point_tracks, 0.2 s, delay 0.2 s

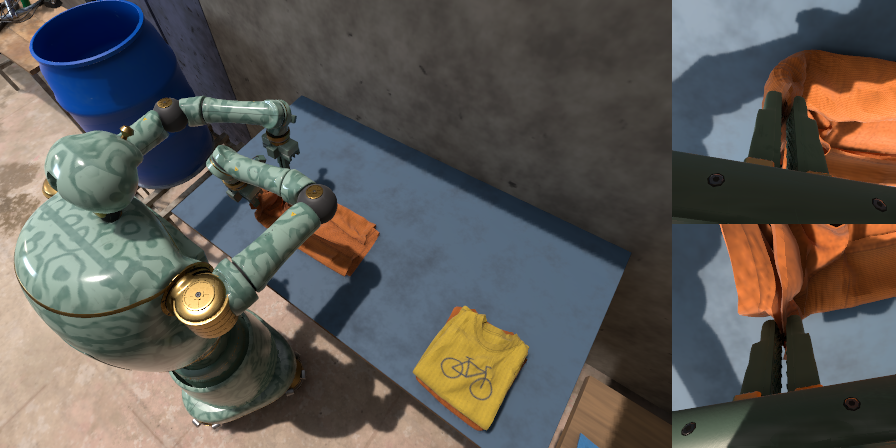R -252 -68 1141, 16 42 89, 80 48 -37, 6. L -166 -184 1204, 2 58 81, 80 48 -36, 6. Base. Camera 1020, -8 -52 -85
0: (237.6, 180.2, 1.034)
1: (249.9, 198.9, 1.146)
2: (256.0, 202.7, 1.137)
10: (278.4, 137.7, 1.107)
11: (286.8, 167.8, 1.200)
12: (280.7, 164.3, 1.209)
base: (0.000, 0.000, 0.000)

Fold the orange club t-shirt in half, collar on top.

0: (244.9, 177.2, 0.987)
1: (256.9, 197.1, 1.099)
2: (263.7, 201.3, 1.088)
10: (287.5, 133.9, 1.057)
11: (295.7, 165.7, 1.149)
12: (289.0, 162.0, 1.159)
